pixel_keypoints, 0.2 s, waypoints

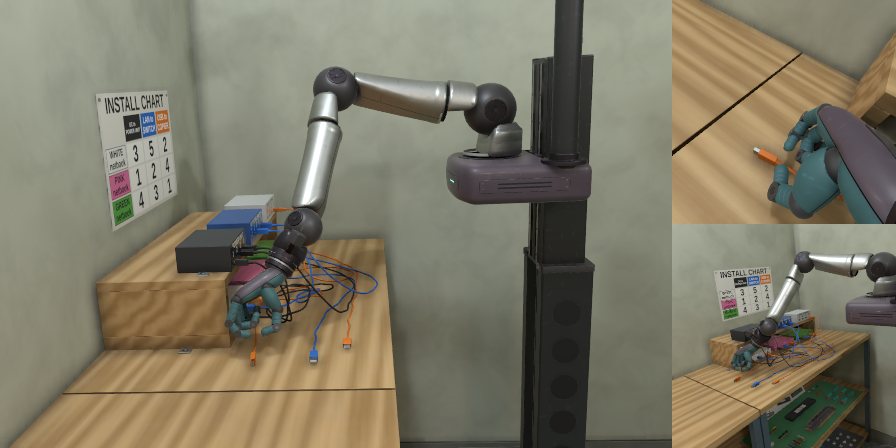R -147 215 1152, 13 97 -19, -98 9 -19, 8, tips 18 30 106, 18 64 108, 6 43 74, -10 40 65, -21 40 59. Base. Camera 496, -5 -97 -22

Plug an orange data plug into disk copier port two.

R412583499423677494411679496t500505500i501495500m500500500r500500500l500500500 B500500500
